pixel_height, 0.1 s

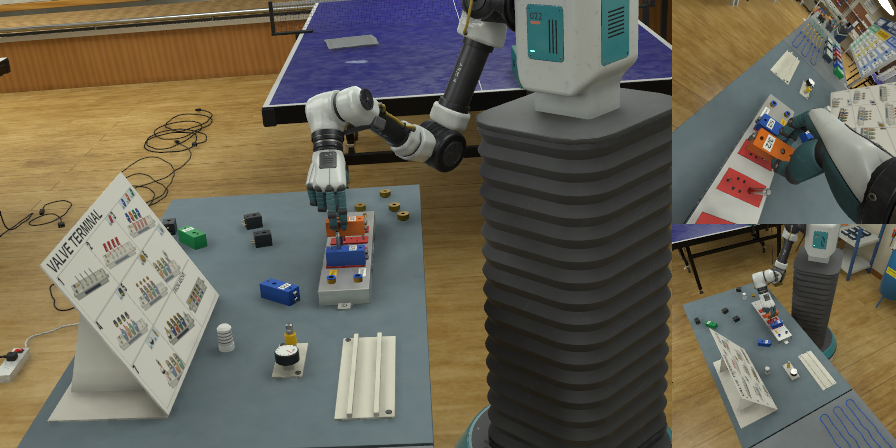R -54 692 1796, -1 100 -1, -6 -1 -100, 24, tips 16 27 124, 24 65 125, 6 66 125, -10 43 56, -22 42 51. Base. Camera 795, -3 36 93, 100 9 0

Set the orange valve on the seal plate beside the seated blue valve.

R339227085500500500485t504535485i497479492m499484493r500499500l501500500
